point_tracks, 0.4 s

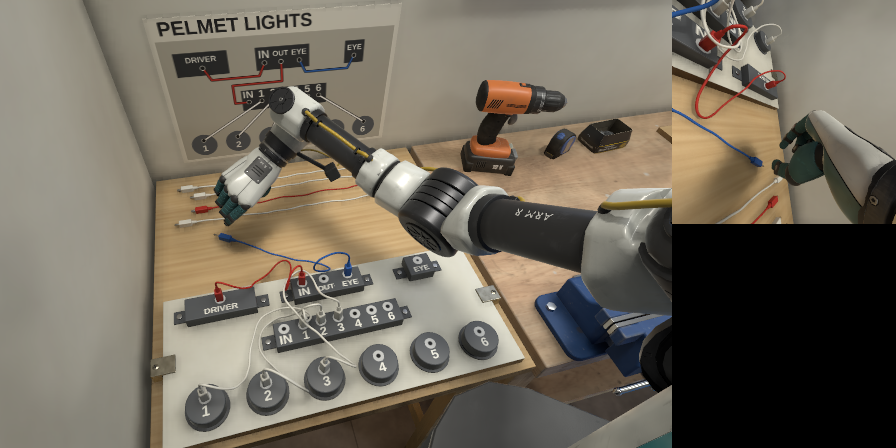R -194 -16 803, -53 52 67, -40 55 -74, 10, tips 15 29 124, 15 64 125, 7 43 74, -10 40 66, -21 39 59. Base. Camera 677, 4 -67 -74
0: (259.2, 177.7, 0.722)
1: (238.2, 210.8, 0.814)
2: (229.3, 219.0, 0.792)
3: (0.015, 0.029, 0.124)
4: (0.015, 0.064, 0.125)
5: (0.007, 0.043, 0.074)
6: (-0.010, 0.040, 0.066)
7: (-0.021, 0.039, 0.059)
base: (0.000, 0.000, 0.000)

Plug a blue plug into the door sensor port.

0: (259.7, 191.8, 0.740)
1: (230.8, 214.7, 0.828)
2: (223.8, 224.4, 0.808)
3: (0.016, 0.029, 0.124)
